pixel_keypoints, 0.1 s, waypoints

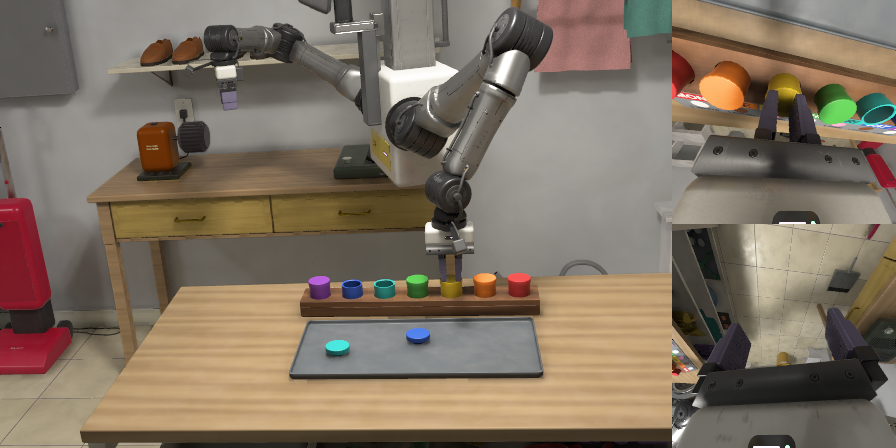R -295 -337 2361, 8 94 33, -18 -31 93, 94. L 233 100 1736, 8 94 33, -99 4 14, 17. Base. Camera 763, -8 -94 -33

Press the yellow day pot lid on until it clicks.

R388251501394322501392311501 L610488499603572499621571499 B500500500
